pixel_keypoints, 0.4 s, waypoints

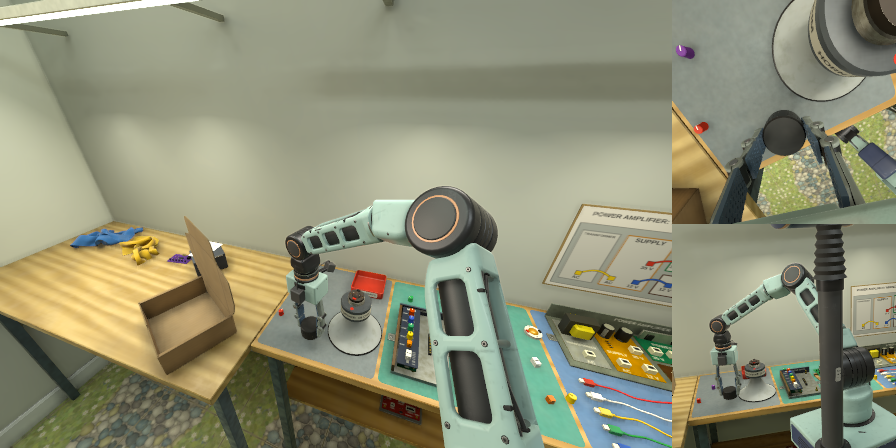R -74 293 728, 1 88 47, 85 24 -47, 56. Camera 672, 0 -88 -47

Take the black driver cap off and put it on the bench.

R469618523460651528484674515
